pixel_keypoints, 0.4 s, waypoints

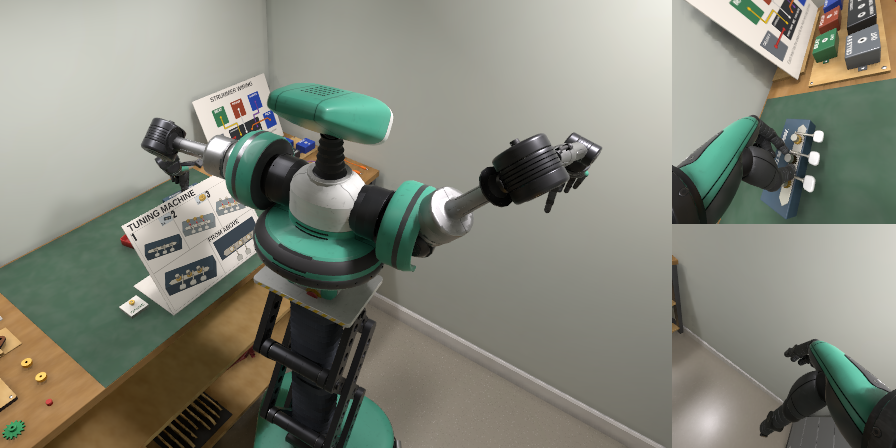R 563 -70 1210, -5 78 62, 50 -52 69, 96, tips 15 -12 123, 21 106 124, 4 106 125, -13 107 122, -28 104 102. L -575 -131 1776, -5 79 62, 8 62 -78, 7, tips 15 -31 124, 15 -63 126, 7 -44 74, -10 -40 66, -22 -39 60. Base. Camera 1092, 5 -78 -62

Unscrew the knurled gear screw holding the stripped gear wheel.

R730399499709475500717443500 L345407500349450502351446497t500496500i501507500m500500500r500500500l500500500 B500500500
